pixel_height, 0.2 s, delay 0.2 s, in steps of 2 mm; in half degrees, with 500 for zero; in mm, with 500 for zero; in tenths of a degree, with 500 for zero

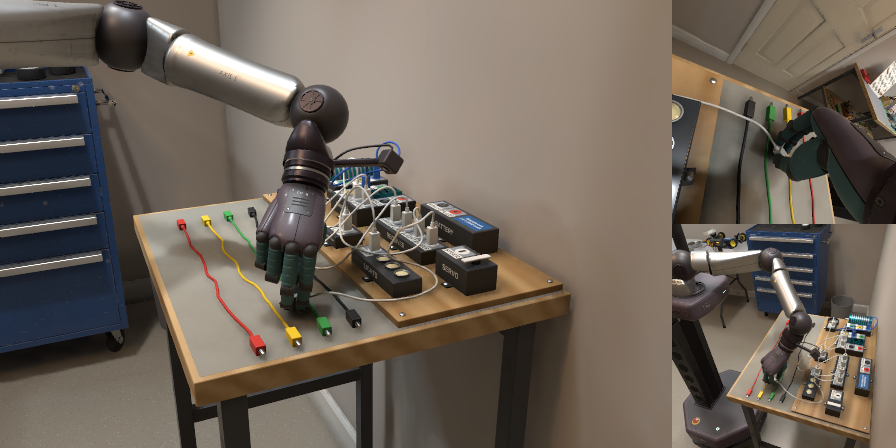R -55 352 706, -17 98 2, -9 0 -100, 5, tips 15 37 124, 23 57 126, 6 57 125, -10 40 62, -21 39 56. Base. Camera 1190, -1 34 94, 100 2 0

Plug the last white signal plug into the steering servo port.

R295296419500500500495t502519493i498489495m499491496r500500496l500501497 B500500500
